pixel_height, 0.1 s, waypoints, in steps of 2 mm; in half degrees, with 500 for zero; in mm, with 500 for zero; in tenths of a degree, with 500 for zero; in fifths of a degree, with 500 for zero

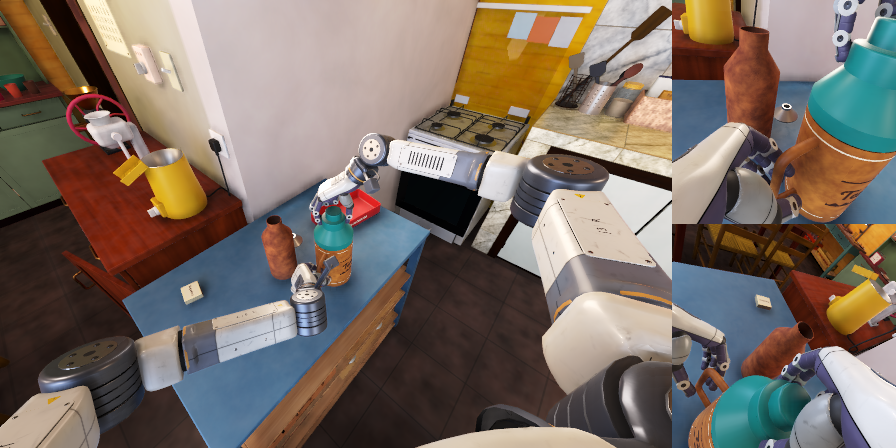R -8 472 531, 1 100 0, -100 1 5, 55, tips 14 10 124, 24 81 125, 5 80 125, -9 40 59, -21 40 53. L -36 606 445, 46 71 54, 76 0 -65, 18, tips 15 -31 124, 21 -63 125, 4 -64 125, -12 -64 122, -28 -66 110. Base. Head -21 43. Camera 1469, 0 68 73, 100 0 0

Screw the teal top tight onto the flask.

R333220496500583500486t505543489i498477496m500479495r499503498l500501498 L322274431500500500499t500500500i500499500m500502499r500500500l500500500 B500500500 E504500
